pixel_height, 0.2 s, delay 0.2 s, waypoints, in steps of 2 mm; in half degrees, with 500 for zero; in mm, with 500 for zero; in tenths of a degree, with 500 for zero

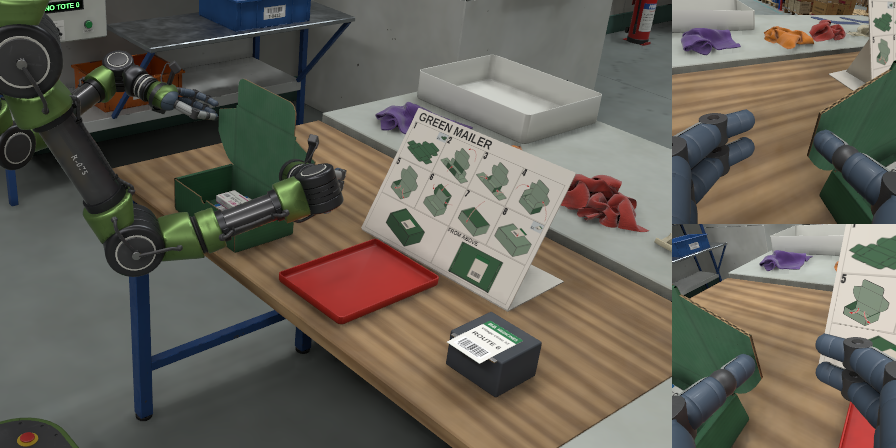R 24 784 1723, 32 32 89, 94 1 -34, 45, tips 0 -30 145, 12 32 146, -12 31 146. L -243 786 2044, 93 33 16, 17 -1 -98, 44, tips 0 31 145, 12 -30 146, -12 -30 147. Base. Camera 1748, 3 46 89, 100 -7 0

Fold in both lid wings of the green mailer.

R321172482499501499497t500503501i500496501m500497501 L210110481501501500499t500499500i500502500m500502500 B500500500
